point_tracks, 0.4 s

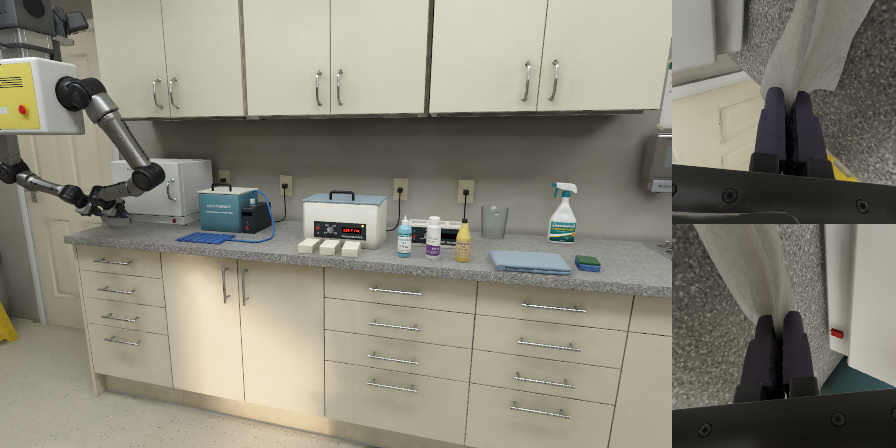R -1042 -46 1935, 20 47 86, 18 -88 44, 5. L -1192 -55 1976, 21 47 86, -17 88 -44, 4. Base. Camera 459, 0 -98 -21
0: (106.0, 201.0, 1.832)
1: (122.1, 215.9, 1.930)
2: (124.2, 211.5, 1.941)
10: (79.1, 199.7, 1.873)
11: (96.4, 214.2, 1.971)
12: (98.5, 210.0, 1.981)
base: (0.000, 0.000, 0.000)

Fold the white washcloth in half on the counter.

0: (97.9, 207.1, 1.790)
1: (115.0, 221.6, 1.889)
2: (116.8, 217.8, 1.898)
10: (70.4, 205.3, 1.832)
11: (88.8, 219.4, 1.931)
12: (90.6, 215.9, 1.939)
